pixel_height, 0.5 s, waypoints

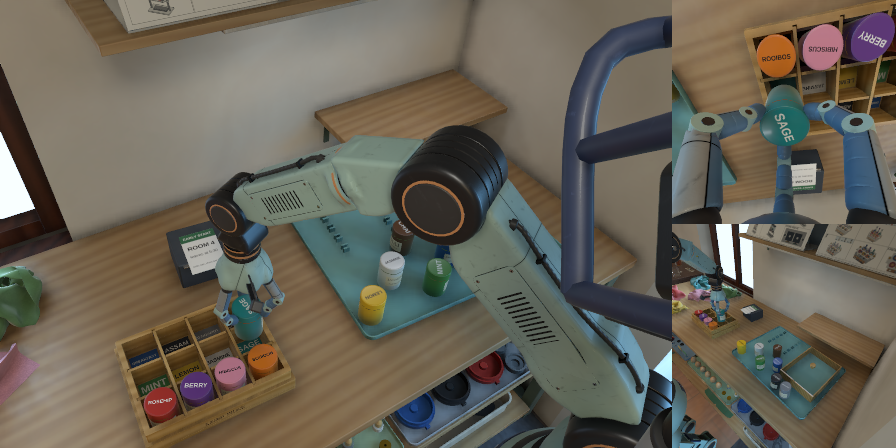R -115 821 601, -1 100 -1, -98 -1 18, 46, tips 0 -30 146, 27 16 146, -27 16 146. Base. Camera 974, 4 71 71, 100 -5 0

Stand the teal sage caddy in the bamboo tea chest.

R247320111500500500485t500529486i463478476m536480478
